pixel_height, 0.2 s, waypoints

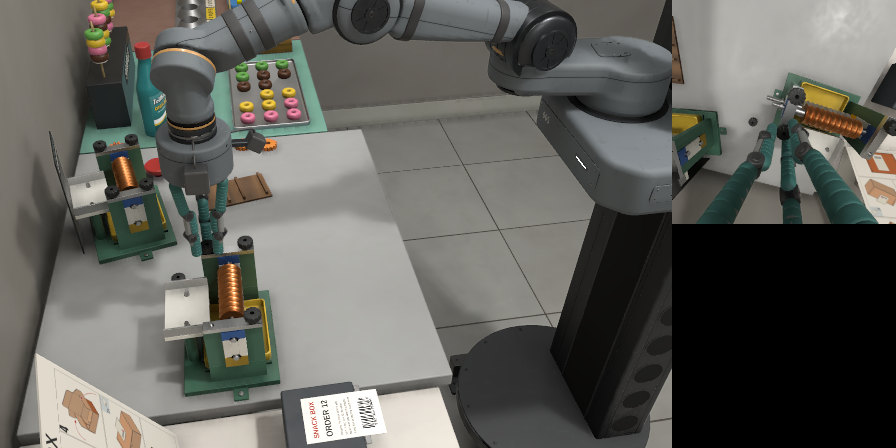R -198 678 775, -3 100 0, 94 3 -34, 21. Base. Camera 821, 0 64 77, 100 0 0

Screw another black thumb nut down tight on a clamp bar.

R206241143497554500494 B500500500
